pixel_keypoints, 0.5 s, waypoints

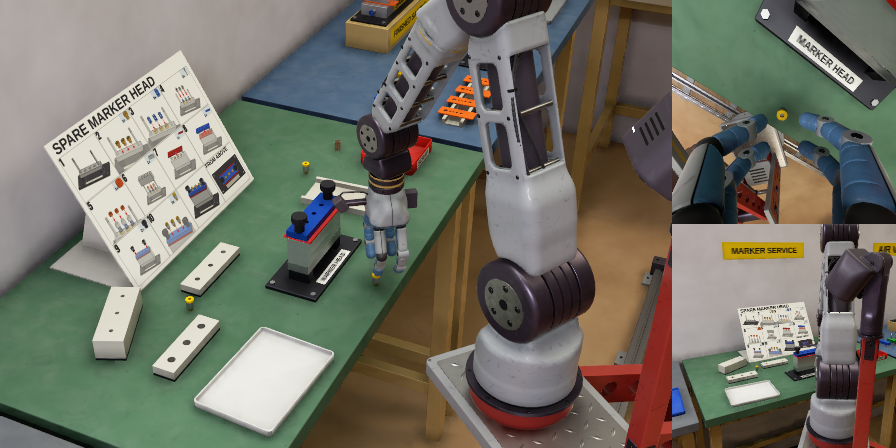R 85 60 1733, 1 83 56, -19 -55 82, 34, tips 18 -25 147, 18 25 146, -18 24 146, -18 -25 146. Base. Camera 1078, 0 -83 -56

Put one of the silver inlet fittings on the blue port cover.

R550474504551571505545548502t500503499i500497500m500496500r500504499 B500500500
